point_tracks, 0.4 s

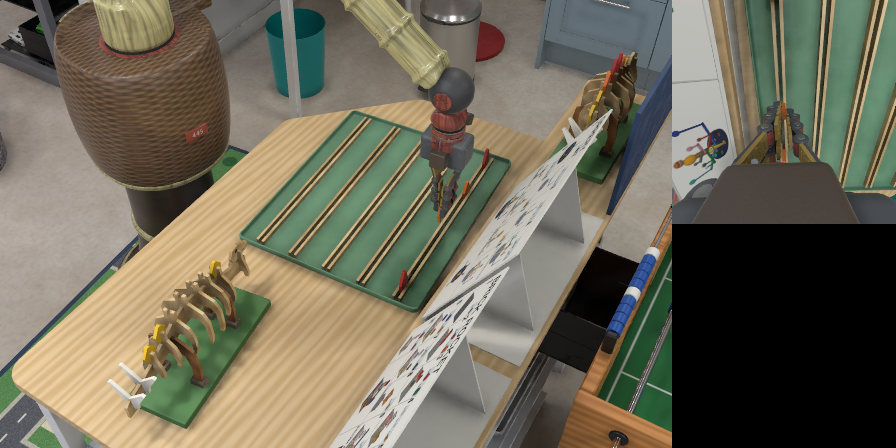R 217 -41 1570, 4 71 70, -86 -33 38, 5. Base. Camera 1171, -3 -71 -71
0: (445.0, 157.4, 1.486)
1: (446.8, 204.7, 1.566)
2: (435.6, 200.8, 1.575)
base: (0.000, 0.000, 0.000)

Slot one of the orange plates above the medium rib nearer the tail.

0: (411.8, 156.7, 1.421)
1: (414.0, 205.4, 1.502)
2: (404.7, 202.2, 1.509)
